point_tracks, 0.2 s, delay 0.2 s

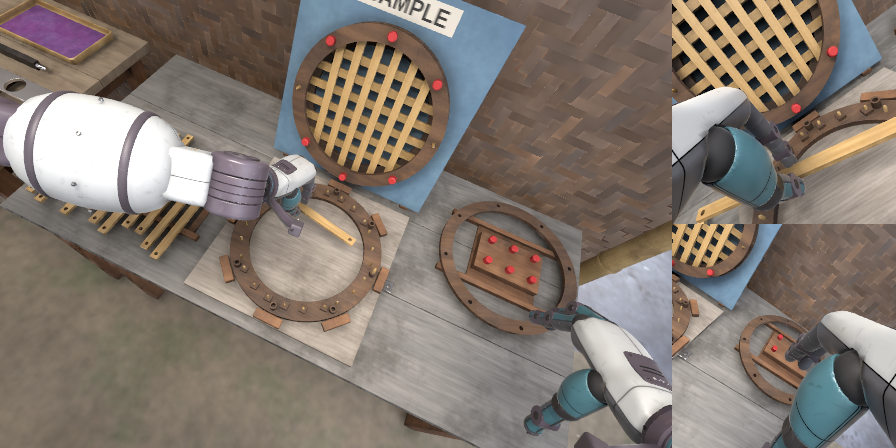R 278 195 457, -13 47 87, 37 -79 48, 119, tips 21 -14 152, 30 130 154, 6 130 155. L -87 -46 720, -9 40 91, -49 78 -39, 0, tips 30 -45 155, 32 -77 158, 7 -50 80. Base. Camera 729, 13 -47 -87
0: (616.2, 355.7, 0.352)
1: (535.6, 421.7, 0.423)
2: (543.5, 318.8, 0.490)
3: (0.021, -0.014, 0.152)
4: (0.030, 0.130, 0.154)
5: (0.006, 0.130, 0.155)
10: (293.5, 171.2, 0.611)
11: (292.1, 205.0, 0.716)
12: (297.1, 198.0, 0.724)
13: (0.030, -0.045, 0.155)
14: (0.032, -0.077, 0.158)
15: (0.007, -0.050, 0.080)
base: (0.000, 0.000, 0.000)

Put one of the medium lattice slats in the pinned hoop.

0: (616.9, 356.1, 0.352)
1: (535.9, 421.8, 0.423)
2: (543.8, 318.9, 0.490)
10: (320.1, 188.0, 0.644)
11: (314.8, 217.7, 0.750)
12: (318.9, 210.5, 0.758)
13: (0.030, -0.051, 0.153)
14: (0.031, -0.070, 0.156)
15: (0.007, -0.050, 0.081)
